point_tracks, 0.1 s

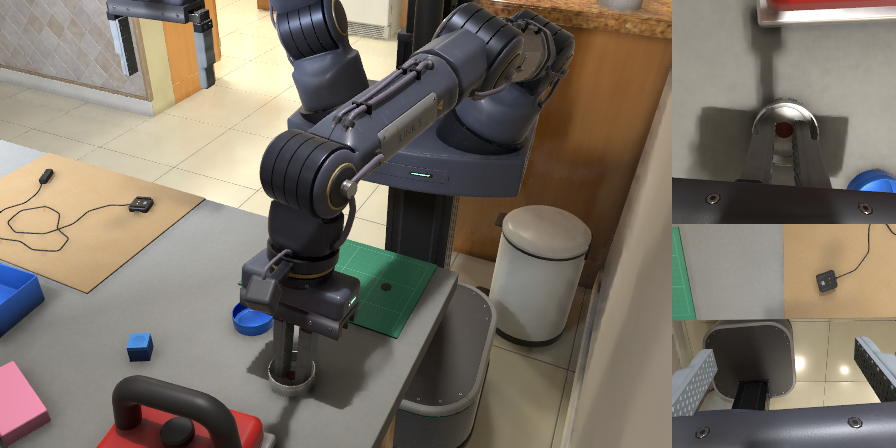R -221 -201 783, 0 82 57, -93 -21 30, 110. L -45 153 636, -10 89 45, -90 -27 35, 14. Camera 1356, 0 -82 -57
0: (150.4, -26.6, 0.714)
1: (209.2, 77.1, 0.763)
2: (125.7, 63.6, 0.803)
10: (300.4, 270.6, 0.583)
11: (278.8, 361.0, 0.642)
12: (306.2, 372.1, 0.631)

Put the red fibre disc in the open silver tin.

0: (150.4, -26.6, 0.714)
1: (209.2, 77.2, 0.763)
2: (125.7, 63.6, 0.803)
10: (299.9, 259.5, 0.576)
11: (276.9, 351.5, 0.636)
12: (307.1, 363.5, 0.623)
